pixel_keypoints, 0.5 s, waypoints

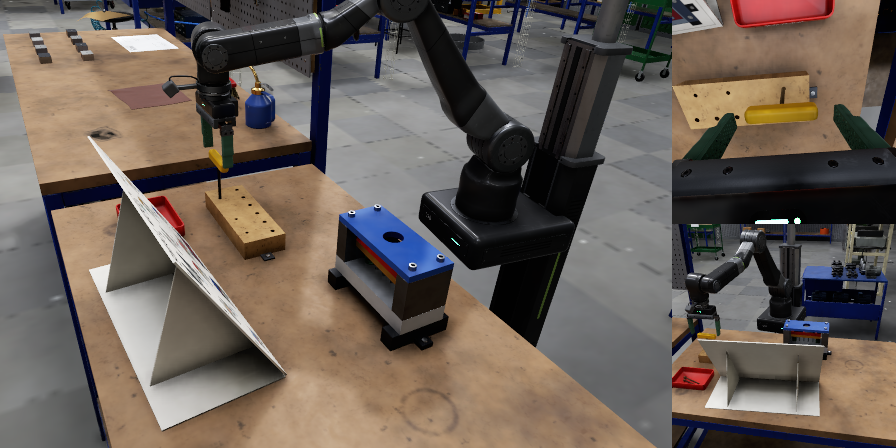R -254 -156 1150, -6 86 51, -51 -47 72, 110. Base. Camera 624, 6 -86 -51

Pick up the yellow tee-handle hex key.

R378328513 B500500500
